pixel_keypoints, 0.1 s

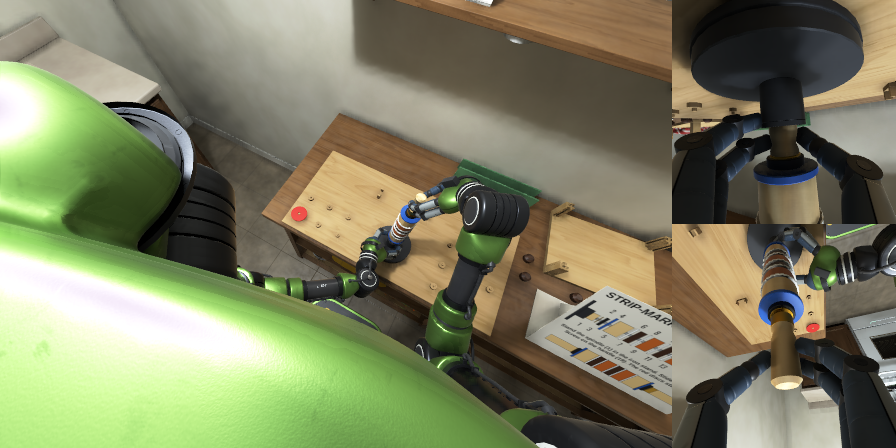R 218 -58 643, -41 3 91, -65 69 -32, 21, tips 0 -20 145, 12 19 147, -12 18 147. L 211 55 904, 72 -28 63, -49 -85 19, 25, tips 0 19 145, 12 -28 146, -12 -17 145. Base. Camera 931, 0 -40 -91

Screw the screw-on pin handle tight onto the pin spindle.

R608469480588463489578466506t500508498i500493498m500495498 L536538500554515498559526501t500475489i500522493m500525487 B500500500
